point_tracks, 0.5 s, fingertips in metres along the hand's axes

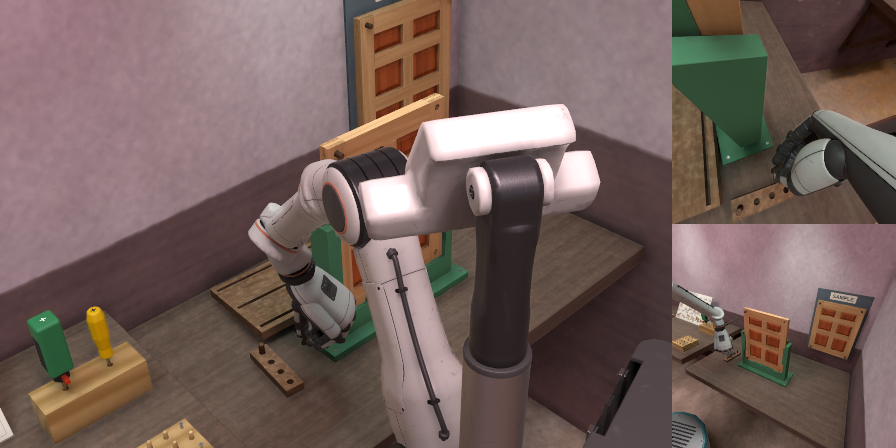R -52 206 1560, -34 62 71, 93 35 13, 0, tips 21 57 176, 34 78 178, 9 77 178, -15 61 80, -31 60 72. Base. Camera 1133, -5 -83 -55
0: (328.6, 296.0, 1.475)
1: (302.8, 329.3, 1.559)
2: (312.6, 332.8, 1.562)
3 thumb: (0.021, 0.057, 0.176)
4 index: (0.034, 0.078, 0.178)
5 middle: (0.009, 0.077, 0.178)
6 ring: (-0.015, 0.061, 0.080)
7 little: (-0.031, 0.060, 0.072)
base: (0.000, 0.000, 0.000)

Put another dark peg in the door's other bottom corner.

0: (402.5, 292.6, 1.491)
1: (360.3, 309.7, 1.577)
2: (367.9, 315.9, 1.582)
3 thumb: (0.022, 0.063, 0.174)
4 index: (0.033, 0.074, 0.177)
5 middle: (0.009, 0.075, 0.177)
6 ring: (-0.015, 0.062, 0.079)
7 little: (-0.030, 0.059, 0.072)
